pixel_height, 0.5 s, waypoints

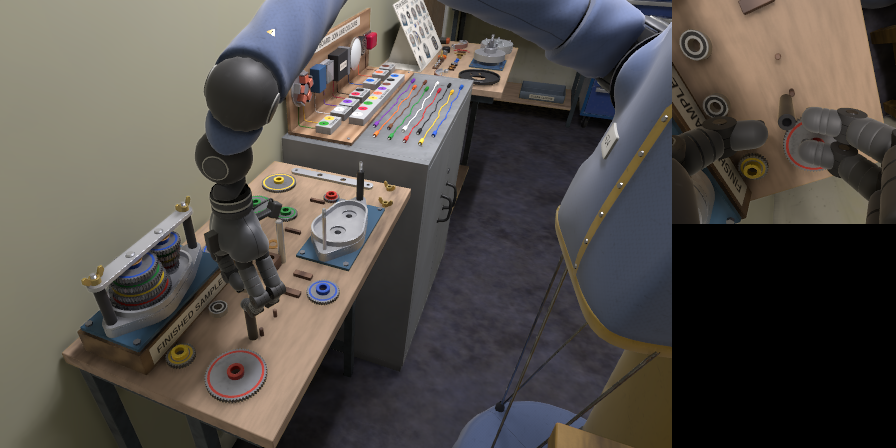R -151 557 569, 1 100 0, 67 0 -74, 26, tips 0 -25 159, 15 23 160, -15 23 160. Base. Camera 656, 0 58 81, 100 0 0

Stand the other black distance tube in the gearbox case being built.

R248314053500499502501t500500500i500500500m500500500 B500500500
